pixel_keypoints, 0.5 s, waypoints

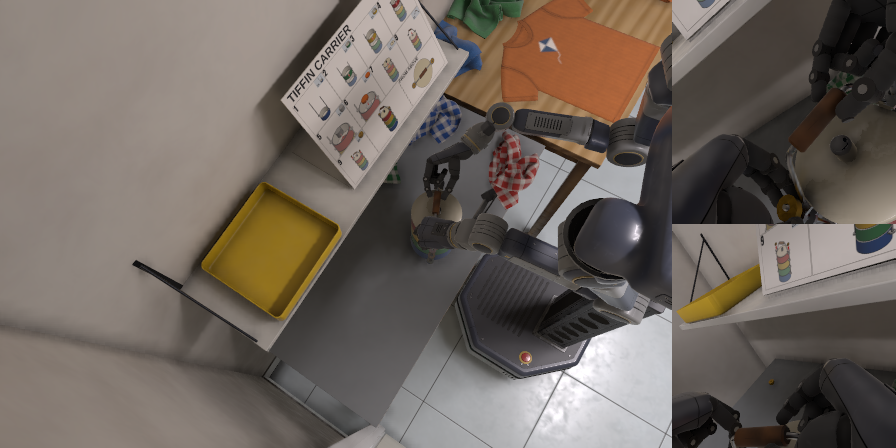R 254 -77 1261, -16 98 14, -96 -19 20, 9, tips 15 30 125, 15 64 125, 6 43 74, -10 40 66, -21 39 60. L 249 36 1270, 13 34 93, 89 37 -26, 14, tips 16 -32 124, 24 -61 126, 5 -62 125, -10 -42 56, -22 -42 51. Base. Camera 1484, -13 -34 -93

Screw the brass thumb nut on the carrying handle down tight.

R608382500603453501595452499t500502499i500501501m500500500r500500500l500500499 L599495500605524499588514501t500505500i500494500m500495501r499499499l501501501 B500500500
